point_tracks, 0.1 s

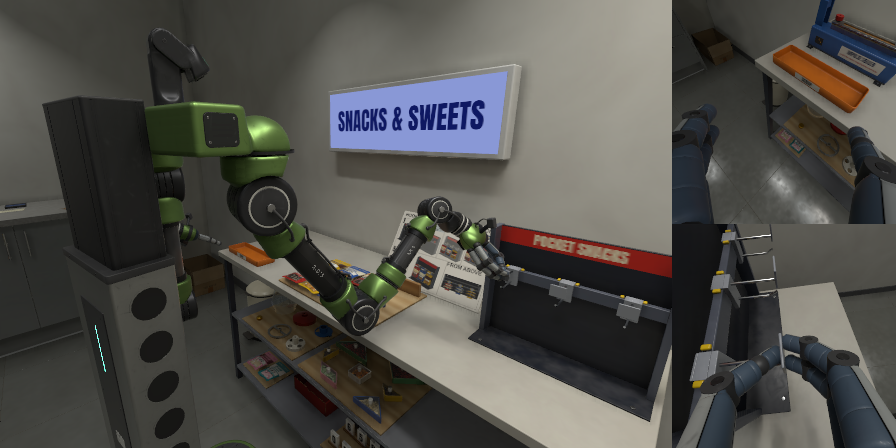R 432 127 862, 49 79 -37, -76 18 -62, 0, tips 0 -9 144, 12 5 146, -12 6 146. L -561 76 1369, 11 34 93, 99 3 -13, 126, tips 0 75 145, 12 -74 147, -12 -74 147. Base. Camera 591, -1 -96 -26
0: (470.7, 234.9, 0.907)
1: (501.8, 270.7, 0.868)
2: (498.3, 272.8, 0.856)
3: (0.000, -0.009, 0.144)
4: (0.012, 0.005, 0.146)
5: (-0.012, 0.006, 0.146)
10: (184.5, 232.2, 1.257)
11: (216.7, 241.9, 1.360)
12: (183.7, 240.6, 1.379)
13: (0.000, 0.075, 0.145)
14: (0.012, -0.074, 0.147)
15: (-0.012, -0.074, 0.147)
base: (0.000, 0.000, 0.000)

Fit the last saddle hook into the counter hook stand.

0: (470.6, 234.8, 0.907)
1: (501.8, 270.7, 0.868)
2: (498.3, 272.7, 0.856)
3: (0.000, -0.011, 0.144)
4: (0.012, 0.007, 0.146)
5: (-0.012, 0.008, 0.146)
10: (184.5, 232.2, 1.257)
11: (216.7, 241.9, 1.360)
12: (183.8, 240.6, 1.379)
